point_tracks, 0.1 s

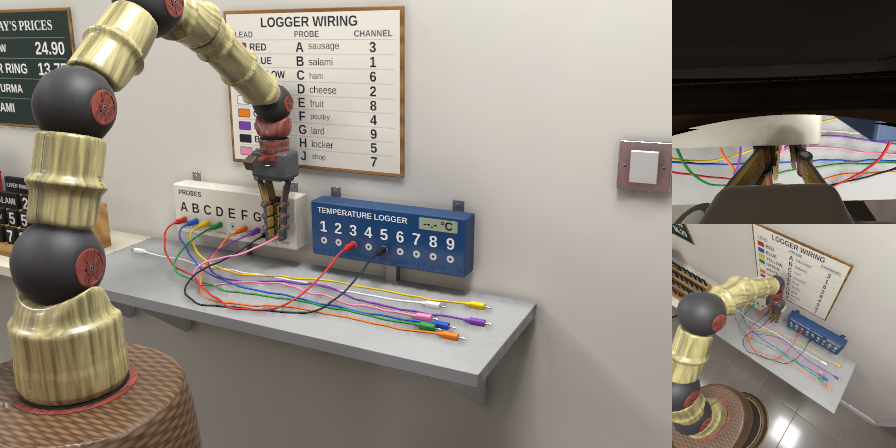R -127 16 1603, 2 96 27, 87 12 -48, 11. Base. Camera 549, -3 -96 -28
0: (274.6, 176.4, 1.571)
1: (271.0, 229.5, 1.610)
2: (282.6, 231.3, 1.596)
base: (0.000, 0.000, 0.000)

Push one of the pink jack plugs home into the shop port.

0: (274.2, 176.5, 1.571)
1: (269.4, 229.0, 1.615)
2: (285.2, 231.3, 1.595)
